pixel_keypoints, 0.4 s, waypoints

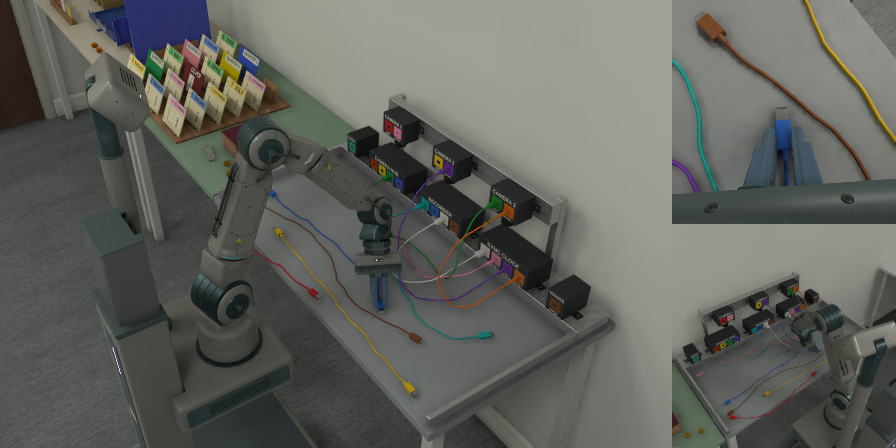R 108 189 1808, 6 99 13, -99 7 -8, 13. Base. Camera 1279, -2 -79 -62

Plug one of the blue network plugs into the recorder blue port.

R540532493547603493539605493 B500500500
